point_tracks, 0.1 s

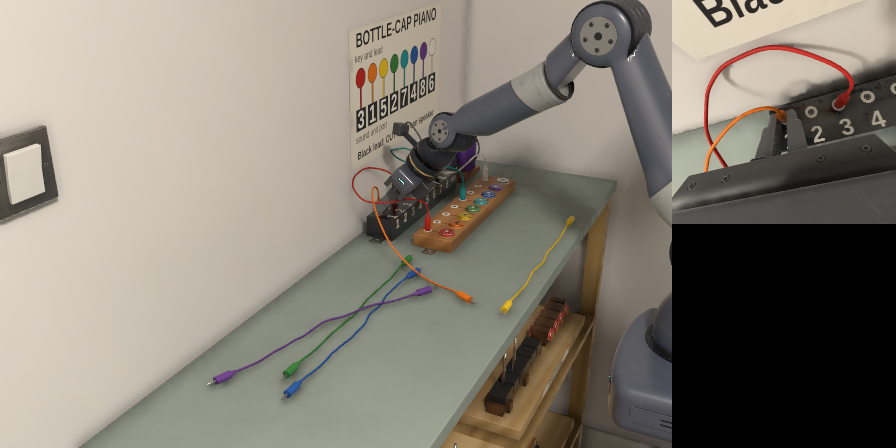R 93 -36 1554, -53 59 61, 50 -36 79, 10. Base. Camera 1467, -2 -92 -40
0: (418.0, 166.8, 1.481)
1: (378.4, 207.4, 1.542)
2: (385.4, 202.2, 1.566)
base: (0.000, 0.000, 0.000)

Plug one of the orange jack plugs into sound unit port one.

0: (417.9, 166.4, 1.481)
1: (379.7, 206.3, 1.546)
2: (384.3, 202.9, 1.562)
